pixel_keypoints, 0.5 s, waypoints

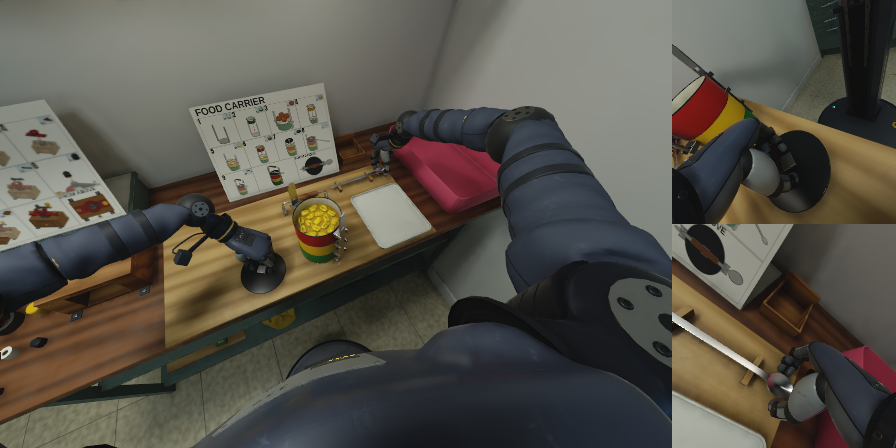R 169 -206 842, 8 71 70, -40 -62 67, 44, tips 15 17 125, 24 75 126, 7 76 126, -10 40 66, -22 39 59. L -205 121 614, -2 64 77, -99 -13 9, 22, tips 15 -21 125, 15 -73 126, 6 -44 74, -10 -40 66, -21 -39 59. Head -19 56. Camera 618, 0 -56 -83

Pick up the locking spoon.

R546372503547422511540414496t500508500i500487500m500489500r500500500l500500500 L414529508422565506429566509t501483497i502517498m500500497r500500497l500500497
